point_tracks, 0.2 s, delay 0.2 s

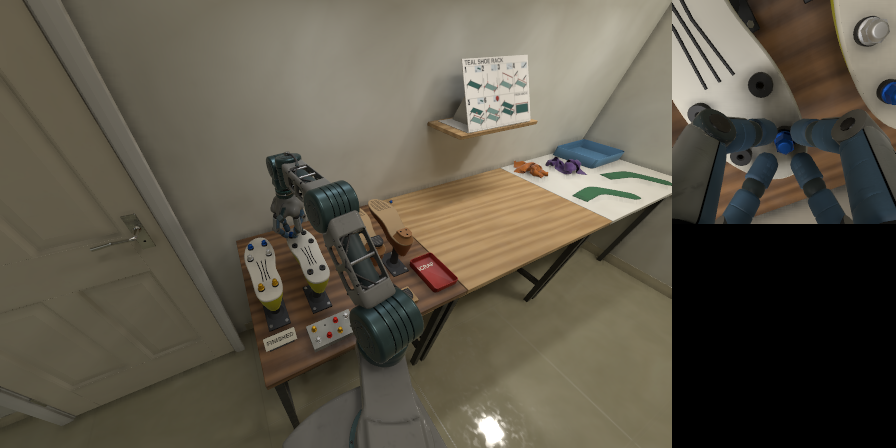R -165 26 896, 0 77 64, -69 -47 55, 25, tips 0 -22 158, 21 0 158, 0 22 158, -21 0 157. Base. Camera 795, 0 -77 -64
0: (285.9, 203.3, 0.819)
1: (293.6, 233.0, 0.883)
2: (286.5, 227.1, 0.908)
3: (0.000, -0.022, 0.158)
4: (0.021, 0.000, 0.158)
5: (0.000, 0.022, 0.158)
6: (-0.021, 0.000, 0.157)
base: (0.000, 0.000, 0.000)

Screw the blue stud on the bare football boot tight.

0: (286.0, 203.2, 0.819)
1: (296.0, 229.7, 0.898)
2: (284.0, 230.5, 0.894)
3: (0.000, -0.022, 0.157)
